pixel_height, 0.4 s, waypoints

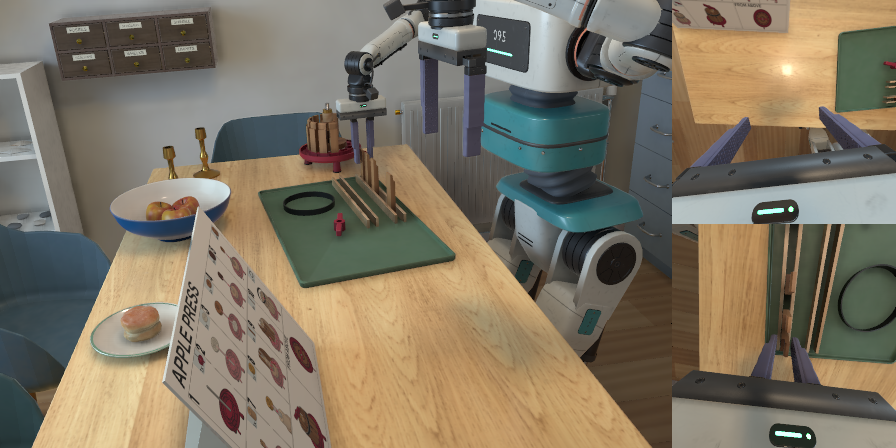R 42 552 1726, 0 100 0, -98 0 -20, 26. L 158 284 971, 0 100 0, -30 0 95, 128. Base. Camera 640, -3 40 92, 100 6 0

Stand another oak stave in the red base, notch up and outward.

R363157088500500500474 L449135356 B500500500
